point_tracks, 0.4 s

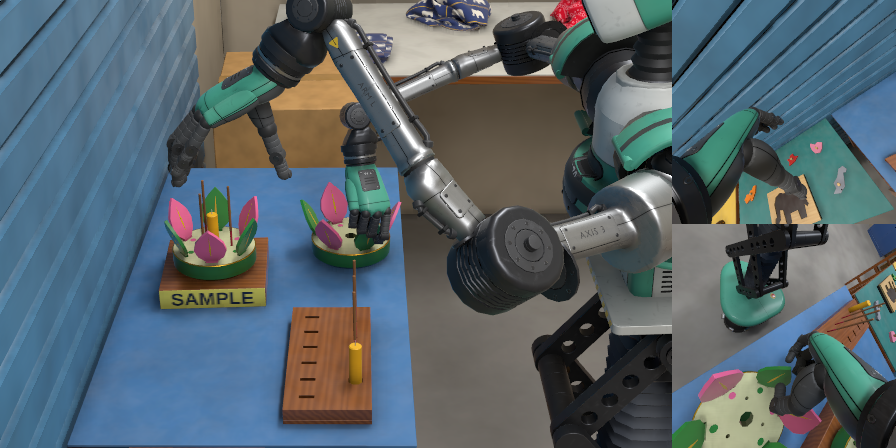R 61 16 2003, -12 73 67, 35 66 -66, 21, tips 17 20 106, 17 71 108, 7 43 72, -10 41 62, -22 40 57. L -120 -63 1253, 1 88 47, 100 1 -3, 96, tips 15 12 123, 21 -106 124, 4 -106 125, -13 -107 122, -28 -104 102. Base. Camera 1831, -1 -89 -47
0: (377.9, 182.5, 1.923)
1: (364.0, 224.1, 2.017)
2: (372.3, 239.0, 1.989)
3: (0.017, 0.020, 0.106)
4: (0.017, 0.071, 0.108)
5: (0.007, 0.043, 0.072)
6: (-0.010, 0.041, 0.062)
7: (-0.022, 0.040, 0.057)
10: (226.2, 70.2, 1.197)
11: (281.7, 168.8, 1.251)
12: (182.1, 168.2, 1.255)
13: (0.015, 0.012, 0.123)
14: (0.021, -0.106, 0.124)
15: (0.004, -0.106, 0.125)
16: (-0.013, -0.107, 0.122)
17: (-0.028, -0.104, 0.102)
base: (0.000, 0.000, 0.000)

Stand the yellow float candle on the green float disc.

0: (378.7, 178.8, 1.917)
1: (364.9, 220.8, 2.010)
2: (373.0, 235.4, 1.984)
3: (0.017, 0.022, 0.107)
4: (0.017, 0.070, 0.108)
5: (0.007, 0.044, 0.074)
6: (-0.010, 0.041, 0.064)
7: (-0.022, 0.040, 0.058)
10: (226.3, 70.2, 1.197)
11: (281.8, 168.8, 1.251)
12: (182.1, 168.2, 1.255)
